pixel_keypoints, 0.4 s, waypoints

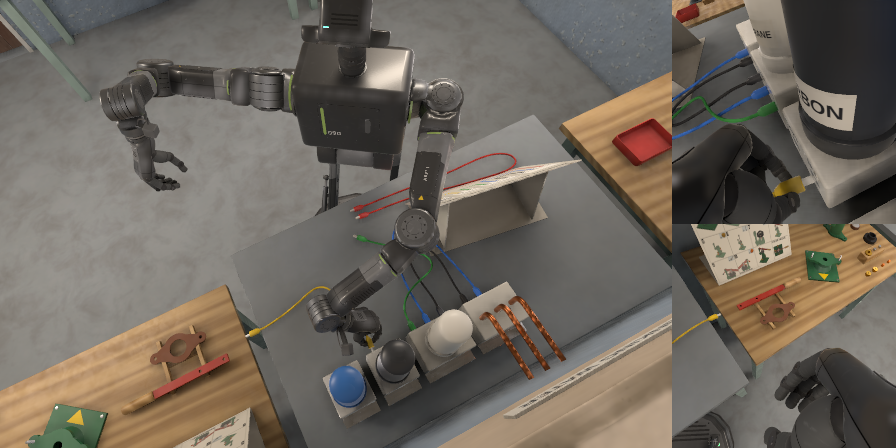R -400 -121 1058, 51 22 83, -49 87 7, 28, tips 15 25 124, 21 69 125, 4 68 125, -12 69 122, -28 71 110. L 91 328 1167, 11 70 70, -92 35 -20, 2, tips 15 -37 124, 16 -61 126, 7 -45 63, -10 -43 56, -22 -42 51. Base. Camera 2089, -6 -41 -91

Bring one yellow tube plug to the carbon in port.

R300403500348413500337442500t500500500i500500500m500500500r500500500l500500500 L528636503528672503532669502t505477490i505529486m499500499r500500499l500499499 B500500500
